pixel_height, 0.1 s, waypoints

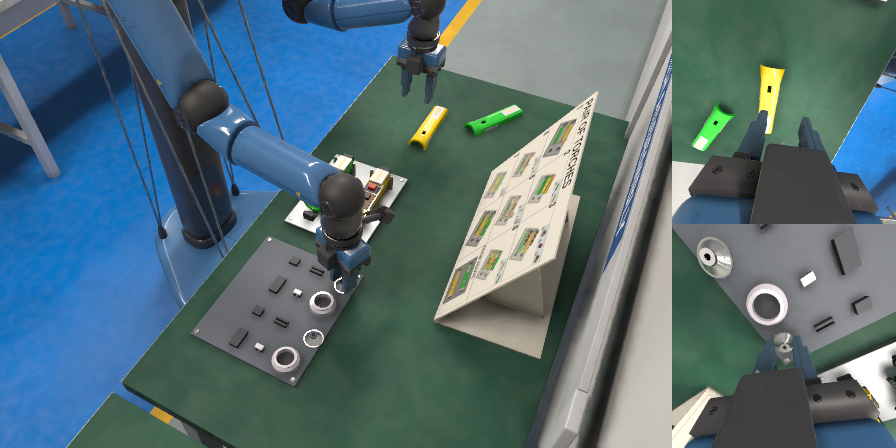R -6 916 660, 0 100 0, -64 0 77, 26. L 168 839 1122, 0 100 0, -88 0 48, 46. Base. Camera 940, -2 75 66, 100 2 0

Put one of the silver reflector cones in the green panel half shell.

R342278024500499500485 L416091101500500500503 B501500500
